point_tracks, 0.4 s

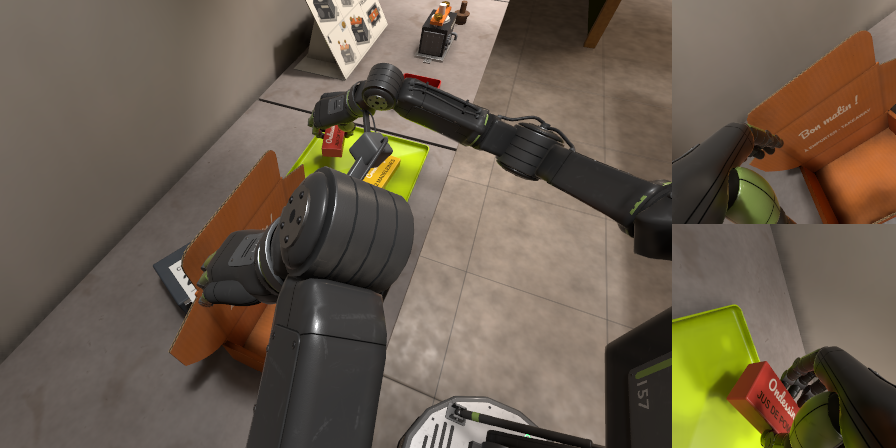R -5 -216 852, 7 13 99, -99 -7 8, 42, tips 16 16 124, 21 73 126, 4 73 125, -13 68 122, -28 69 110. L -72 78 411, 6 58 81, 92 28 -28, 96, tips 15 12 123, 21 -106 124, 4 -106 125, -13 -107 122, -28 -104 102. Base. Camera 645, -2 -61 -79
0: (328.1, 109.9, 0.734)
1: (345.8, 132.8, 0.850)
2: (319.8, 131.5, 0.855)
3: (0.016, 0.016, 0.124)
4: (0.021, 0.073, 0.126)
5: (0.004, 0.073, 0.125)
6: (-0.013, 0.068, 0.122)
7: (-0.028, 0.069, 0.110)
10: (244.3, 231.8, 0.314)
11: (318.0, 308.6, 0.395)
12: (230.1, 274.4, 0.427)
13: (0.015, 0.012, 0.123)
14: (0.021, -0.106, 0.124)
15: (0.004, -0.106, 0.125)
16: (-0.013, -0.107, 0.122)
17: (-0.028, -0.104, 0.102)
base: (0.000, 0.000, 0.000)

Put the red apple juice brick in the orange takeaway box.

0: (340.4, 131.8, 0.669)
1: (346.6, 151.3, 0.790)
2: (325.5, 154.4, 0.786)
3: (0.016, 0.031, 0.121)
4: (0.021, 0.065, 0.124)
5: (0.004, 0.069, 0.124)
6: (-0.012, 0.066, 0.121)
10: (190.5, 288.9, 0.307)
11: (320.1, 297.3, 0.382)
12: (239.2, 288.9, 0.438)
